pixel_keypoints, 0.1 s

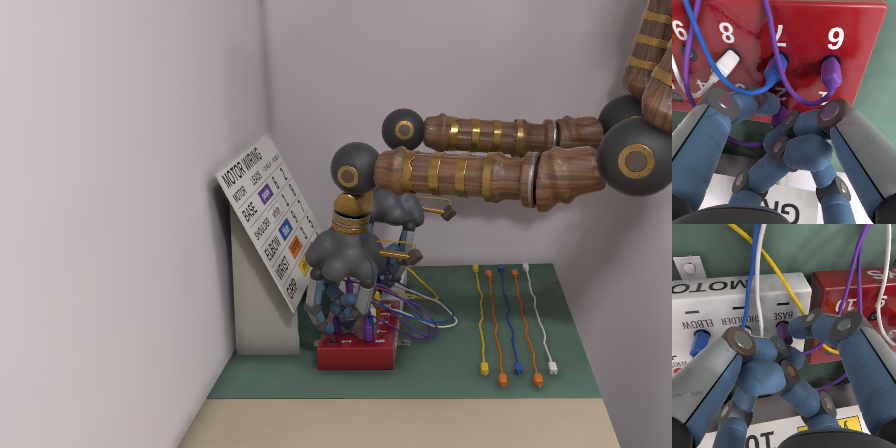R 82 103 1700, -15 98 10, -78 -6 -63, 0, tips 0 12 159, 20 0 179, 0 -25 113, -20 1 178. L 4 165 1513, -10 89 44, 61 40 -68, 0, tips 0 -11 147, 19 0 179, 0 26 113, -20 0 178. Base. Camera 600, -6 -97 -25

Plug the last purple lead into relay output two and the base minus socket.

R553475498547567498539567498t500473520i500500500m500499501r499500500 L509532496506631495497620497t500501508i501501499m500500500r500500500
